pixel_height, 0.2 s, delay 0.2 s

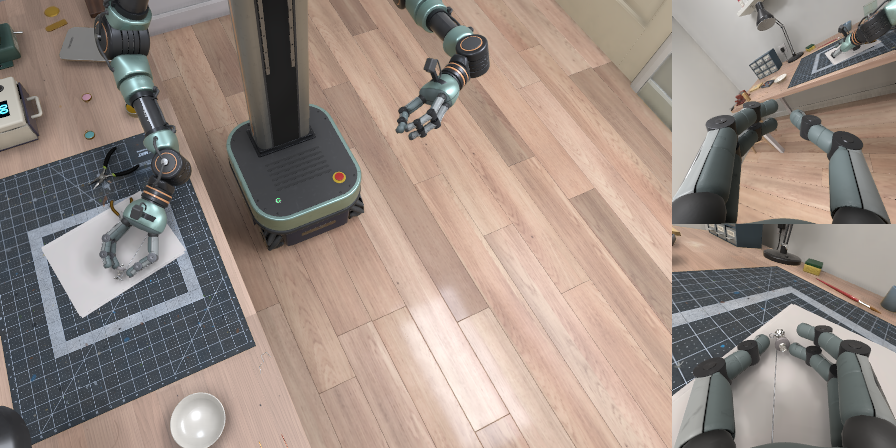R -418 1004 404, -41 31 -86, -91 -25 34, 25, tips 0 -25 145, 12 22 147, -12 13 145. L 182 844 658, -65 14 -75, -58 55 60, 13, tips 0 15 146, 12 -15 147, -12 -15 147. Camera 1027, 3 89 45, 100 -4 0

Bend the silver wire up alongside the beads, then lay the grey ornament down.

R118261038500500500517t500495501i500507500m500517502 L406127183t500500500i500500499m500500499
